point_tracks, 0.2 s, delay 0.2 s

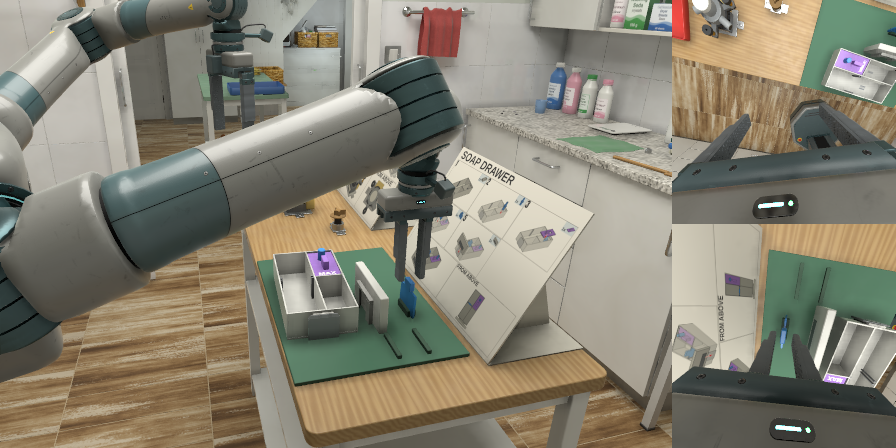R 141 92 998, -1 92 39, -96 10 -25, 30. L -225 -206 1148, -2 92 39, 60 32 -73, 128. Camera 565, 1 -92 -39
0: (413.1, 212.8, 0.951)
1: (420.9, 269.7, 1.004)
2: (396.7, 272.8, 0.992)
10: (228.9, 72.4, 1.102)
11: (248.7, 135.7, 1.094)
12: (217.7, 122.9, 1.202)

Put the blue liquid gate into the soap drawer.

0: (412.1, 222.4, 0.959)
1: (419.9, 278.3, 1.012)
2: (395.8, 281.6, 1.000)
10: (229.0, 72.4, 1.101)
11: (248.7, 135.7, 1.094)
12: (217.7, 122.9, 1.202)
